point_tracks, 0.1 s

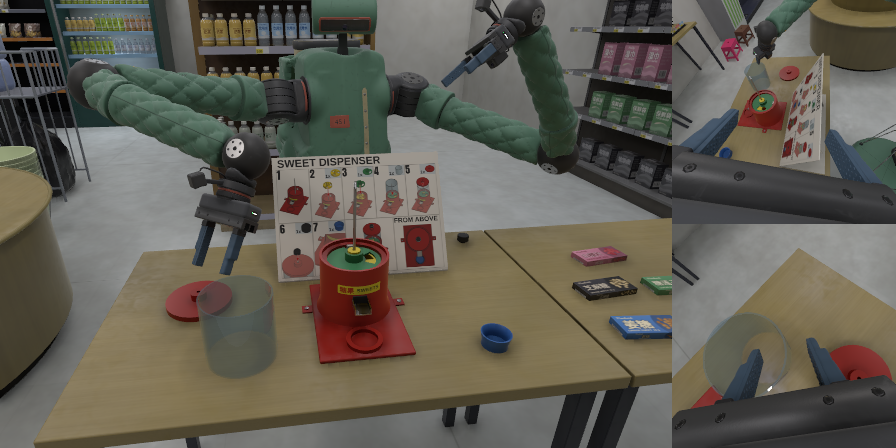R -224 72 779, -27 96 -11, -88 -20 44, 56. L 277 -339 971, -74 67 -7, -16 -8 98, 110. Camera 556, -1 -91 -42
0: (231.4, 200.0, 0.792)
1: (227.6, 267.9, 0.762)
2: (196.1, 257.8, 0.796)
10: (495.3, 39.4, 0.979)
11: (445.5, 80.4, 1.035)
12: (471.0, 65.1, 0.907)

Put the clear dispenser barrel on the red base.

0: (228.4, 207.1, 0.790)
1: (224.3, 275.4, 0.760)
2: (192.9, 265.0, 0.793)
10: (495.3, 39.5, 0.979)
11: (445.5, 80.5, 1.035)
12: (471.0, 65.1, 0.907)
